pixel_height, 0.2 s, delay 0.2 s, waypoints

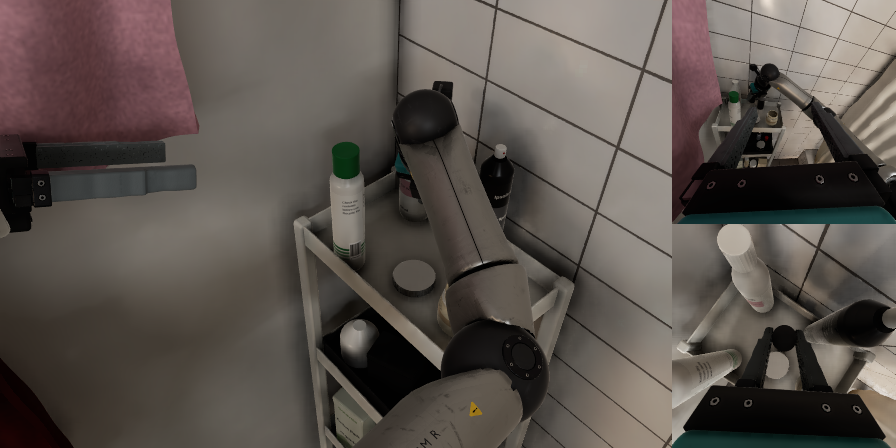R 118 586 661, 17 88 45, 93 1 -38, 32. L -149 302 393, 87 29 41, 49 -33 -81, 80. Camera 697, -3 69 72, 100 4 0

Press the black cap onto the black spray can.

R460166191500506500469 L162162396
